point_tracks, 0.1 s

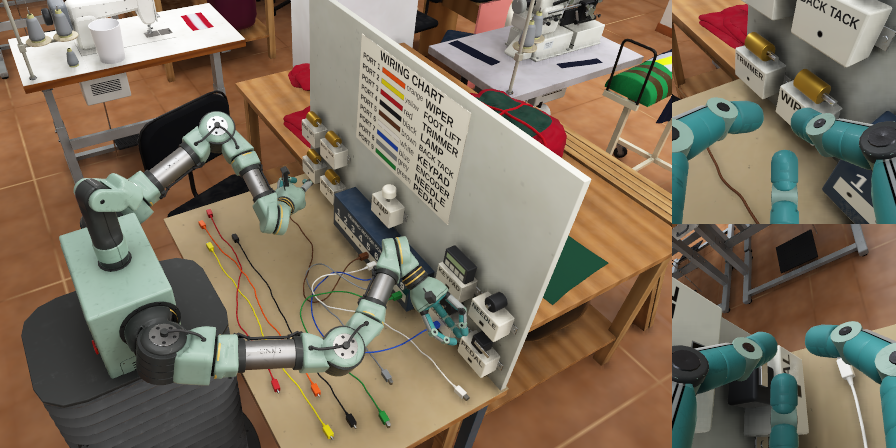R 288 258 1338, 61 79 -11, -63 56 54, 24, tips 0 -14 146, 20 12 146, -20 12 147. L -105 -117 1699, 24 -44 86, 80 -41 -43, 24, tips 0 14 146, 20 -12 146, -20 -11 146. Base. Camera 1287, 2 -74 -68
0: (425.5, 291.8, 1.351)
1: (464.5, 328.2, 1.326)
2: (450.6, 336.8, 1.350)
3: (0.000, -0.014, 0.146)
4: (0.020, 0.012, 0.146)
5: (-0.020, 0.012, 0.147)
10: (287.1, 200.3, 1.595)
11: (305.5, 180.7, 1.690)
12: (294.1, 187.2, 1.709)
13: (0.000, 0.014, 0.146)
14: (0.020, -0.012, 0.146)
15: (-0.020, -0.011, 0.146)
base: (0.000, 0.000, 0.000)

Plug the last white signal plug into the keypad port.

0: (425.6, 304.8, 1.377)
1: (460.7, 343.6, 1.355)
2: (447.6, 348.9, 1.385)
3: (0.000, -0.014, 0.147)
5: (-0.020, 0.011, 0.147)
10: (287.2, 200.3, 1.595)
11: (305.5, 180.7, 1.690)
12: (294.1, 187.2, 1.709)
14: (0.020, -0.011, 0.146)
15: (-0.019, -0.011, 0.146)
